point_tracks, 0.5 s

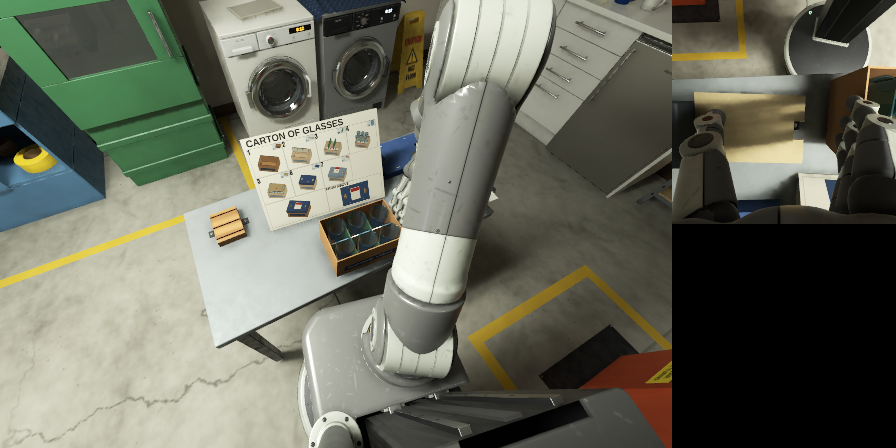R 267 -58 826, 13 77 62, -93 31 -19, 152, tips 0 -93 176, 30 90 178, 0 90 178, -30 91 178. Base. Camera 772, 0 -54 -84
0: (424.8, 169.3, 0.751)
1: (445.5, 196.0, 0.843)
2: (396.9, 212.7, 0.809)
3: (0.000, -0.093, 0.176)
4: (0.030, 0.090, 0.178)
5: (0.000, 0.090, 0.178)
6: (-0.030, 0.091, 0.178)
base: (0.000, 0.000, 0.000)

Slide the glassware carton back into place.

0: (434.6, 156.7, 0.714)
1: (455.2, 186.3, 0.804)
2: (404.0, 201.5, 0.780)
3: (0.000, -0.086, 0.178)
4: (0.030, 0.085, 0.178)
5: (0.000, 0.086, 0.178)
6: (-0.030, 0.086, 0.179)
